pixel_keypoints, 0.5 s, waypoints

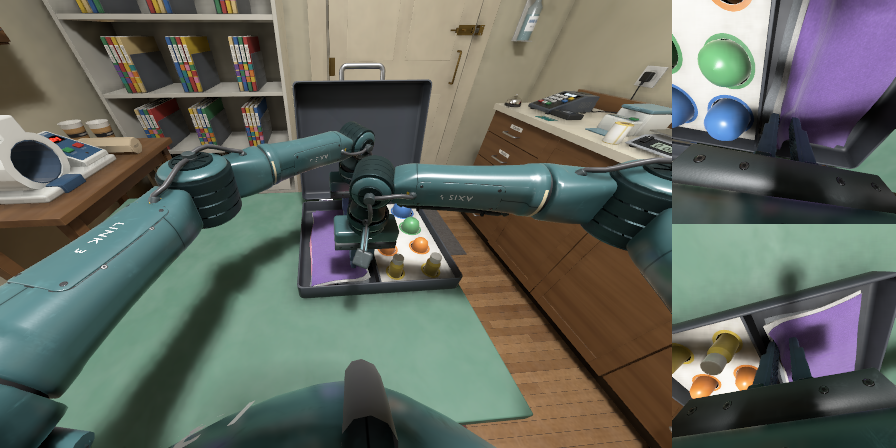R 51 80 487, -1 68 74, -100 3 -5, 16. L 40 -32 623, -1 67 74, -100 5 -5, 16. Base. Head 6 40. Camera 416, 0 -76 -65

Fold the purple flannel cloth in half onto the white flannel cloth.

R536465397540531419515533417 L516396434505458444521458444 B500500500
